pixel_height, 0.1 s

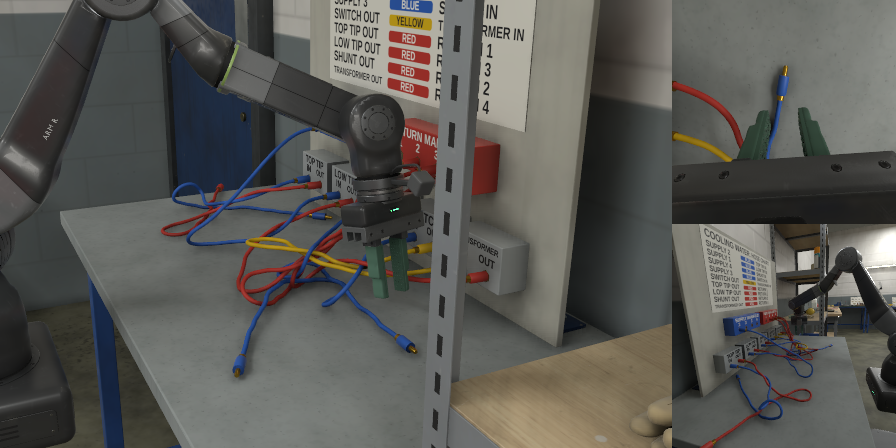R 79 413 980, 14 98 -16, -75 0 -66, 29. Base. Camera 498, 0 31 95, 100 -1 0

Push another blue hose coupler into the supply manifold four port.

R401310051501506501500 B500500500
